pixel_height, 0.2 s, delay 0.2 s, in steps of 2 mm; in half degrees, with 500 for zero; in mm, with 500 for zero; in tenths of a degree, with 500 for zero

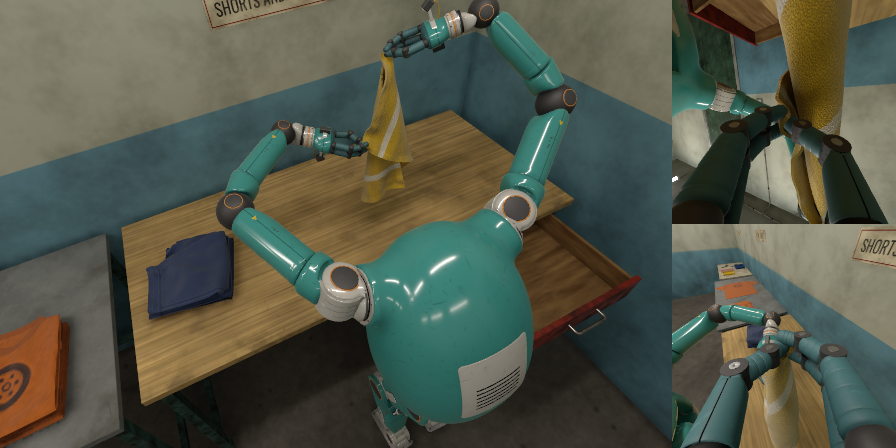R 106 432 988, -94 33 -2, -3 -3 100, 0, tips 0 -2 145, 12 0 145, -12 9 148. L 25 674 929, 97 26 -1, 4 -12 99, 0, tips 0 6 146, 12 -5 148, -12 -5 147. Base. Camera 1871, -6 73 68, 100 8 0

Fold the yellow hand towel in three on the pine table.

R388047718503507499500t500522486i500487493m500478490 L348136615517484505500t500474484i500521488m500520489 B500500500
